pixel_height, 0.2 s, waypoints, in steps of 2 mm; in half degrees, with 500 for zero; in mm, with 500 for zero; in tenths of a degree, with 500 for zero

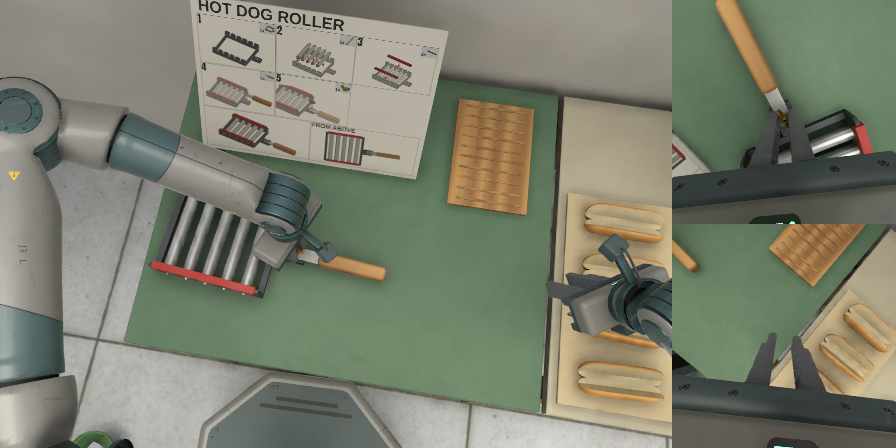R 353 912 180, -13 94 32, 92 0 39, 24. L -80 1031 269, 0 100 0, -53 0 -85, 14. Base. Camera 1911, -1 96 30, 100 1 0

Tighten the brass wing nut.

R563284500 L294249440501578500495 B500500500
